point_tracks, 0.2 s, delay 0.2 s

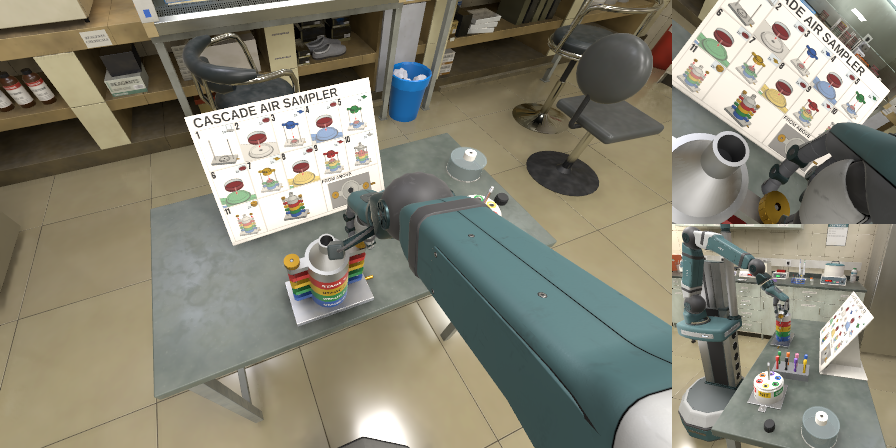R 44 26 547, 0 61 79, -22 -77 60, 2, tips 2 35 124, 28 59 125, 7 44 70. Base. Head 70 52. Camera 1422, 0 -62 -79
0: (364.8, 190.9, 0.452)
1: (361.4, 242.6, 0.540)
2: (358.2, 232.8, 0.553)
3: (0.002, 0.035, 0.124)
4: (0.028, 0.059, 0.125)
5: (0.007, 0.044, 0.070)
base: (0.000, 0.000, 0.000)
head: (1.221, 0.907)

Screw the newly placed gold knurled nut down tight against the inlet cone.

0: (365.1, 190.9, 0.452)
1: (361.5, 242.2, 0.541)
2: (358.5, 233.2, 0.553)
3: (0.018, 0.046, 0.120)
4: (0.021, 0.047, 0.119)
5: (0.007, 0.044, 0.069)
